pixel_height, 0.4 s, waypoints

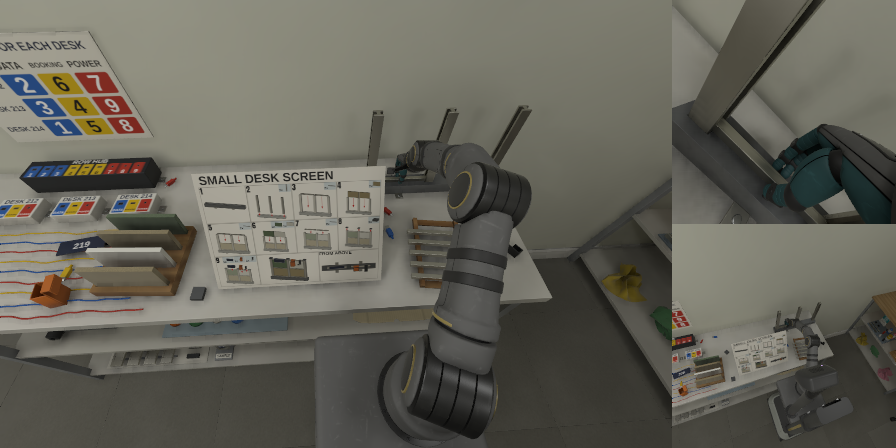R 203 645 657, 0 100 2, -4 -2 100, 17, tips 13 24 105, 18 53 106, 3 54 105. Base. Camera 694, 0 81 59, 100 0 0

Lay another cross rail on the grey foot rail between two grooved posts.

R399175056500500500507t500497499i500504500m500504500 B500500500
